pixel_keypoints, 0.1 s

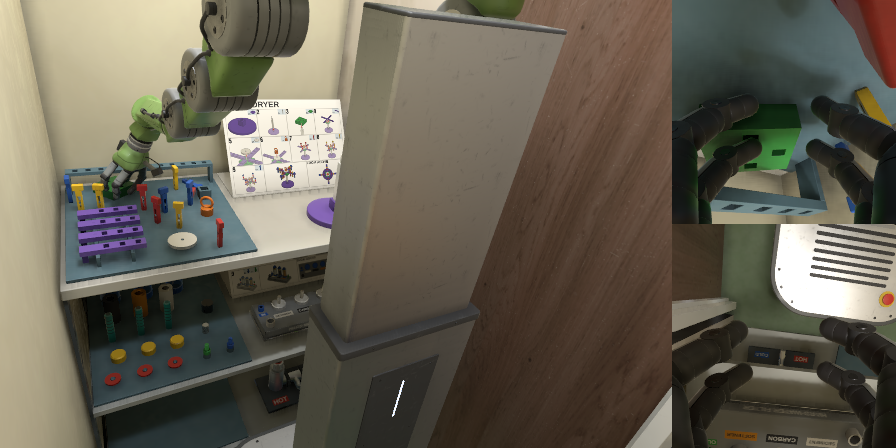R 70 247 1221, -3 94 33, -79 18 -59, 50, tips 18 -33 147, 18 33 147, -18 33 147, -18 -33 147. L -608 -99 1205, -55 72 42, -28 32 -91, 36, tips 18 26 147, 18 -26 146, -18 -24 146, -18 26 146. Base. Camera 1469, 13 -86 -49

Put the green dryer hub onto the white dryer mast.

R526571500534622502513635498i500500500m500500500r500499500 L299398500275453497292443503t500501500i500499500m500498501r500500500 B500500500
